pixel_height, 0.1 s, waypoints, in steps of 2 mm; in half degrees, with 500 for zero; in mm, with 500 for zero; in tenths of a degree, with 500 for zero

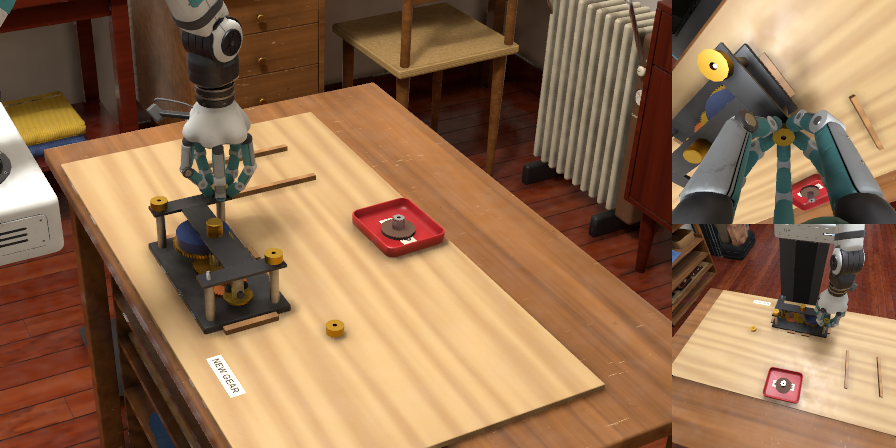R -172 882 1527, 0 100 -1, 91 0 41, 20, tips 0 -18 146, 18 -6 146, 10 14 147, -11 15 146, -17 -5 147. Base. Camera 1748, 1 53 85, 100 -1 0

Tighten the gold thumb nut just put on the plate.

R218185433500600500486t500513493i484505491m488485489r511485490l520502489 B500500500
